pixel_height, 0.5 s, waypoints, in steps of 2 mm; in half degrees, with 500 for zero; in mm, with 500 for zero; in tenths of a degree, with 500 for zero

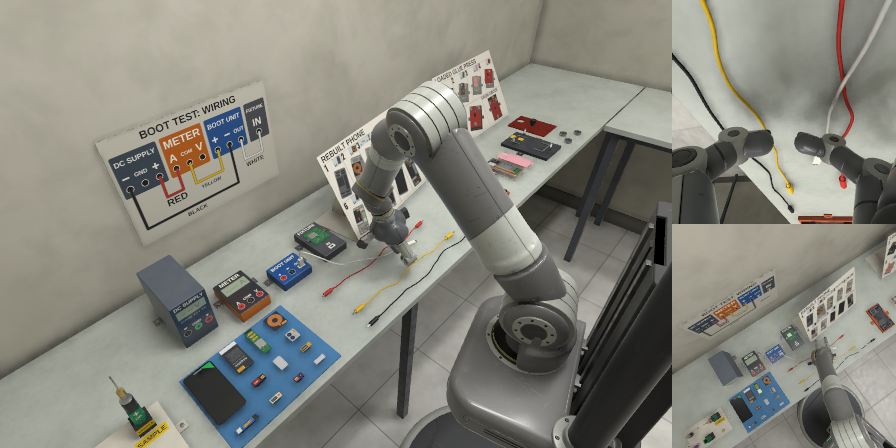R 138 870 902, 30 95 10, -45 5 89, 20, tips 0 -22 158, 30 125 157, 0 21 160, -30 125 157. Base. Camera 1721, -4 63 77, 100 6 0

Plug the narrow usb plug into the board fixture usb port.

R393251425500500500501t500500500i500500500m500500500r500500500 B500500500
